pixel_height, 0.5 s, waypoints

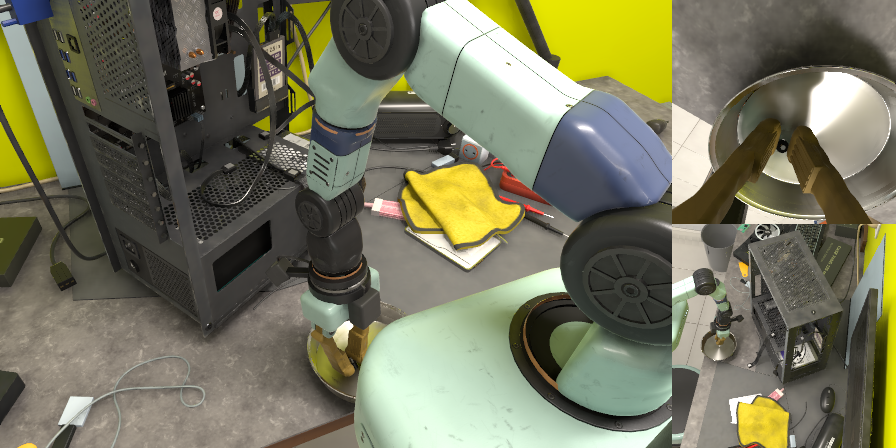R 34 531 365, 13 98 -12, 67 0 74, 8. Camera 564, 2 65 76, 100 -3 0

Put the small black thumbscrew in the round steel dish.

R348357030501500501511
